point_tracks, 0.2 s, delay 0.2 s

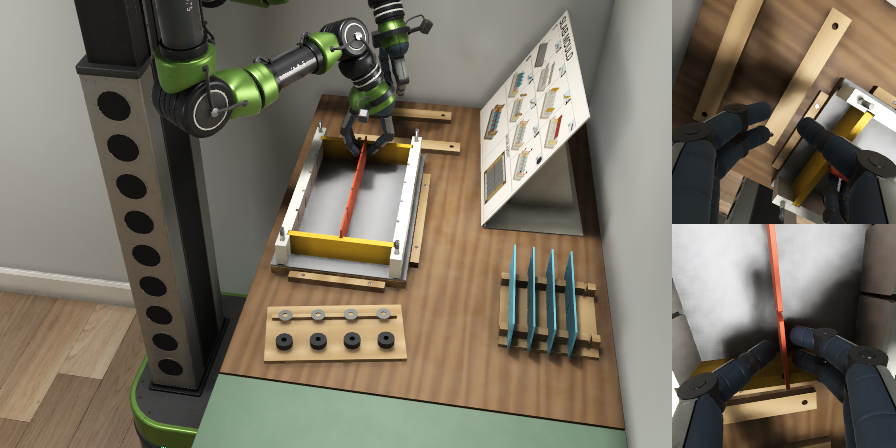R 57 -156 1581, -11 78 62, -98 -19 6, 12, tips 0 -15 145, 12 14 146, -12 14 146. L 128 -294 1627, 13 71 69, 26 65 -71, 22, tips 0 20 145, 12 -19 146, -12 -19 146. Base. Camera 1833, 0 -76 -64
0: (371.5, 94.6, 1.507)
1: (370.7, 147.9, 1.580)
2: (355.5, 145.0, 1.582)
3: (0.000, -0.015, 0.145)
4: (0.012, 0.014, 0.146)
5: (-0.012, 0.014, 0.146)
10: (391.7, 32.7, 1.544)
11: (399.2, 88.2, 1.612)
12: (393.0, 77.8, 1.642)
13: (0.000, 0.020, 0.145)
14: (0.012, -0.019, 0.146)
15: (-0.012, -0.019, 0.146)
base: (0.000, 0.000, 0.000)

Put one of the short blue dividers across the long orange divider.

0: (372.7, 81.6, 1.477)
1: (372.5, 134.9, 1.554)
2: (356.7, 131.2, 1.558)
5: (-0.012, 0.013, 0.146)
10: (391.7, 32.7, 1.543)
11: (399.2, 88.2, 1.612)
12: (393.0, 77.8, 1.642)
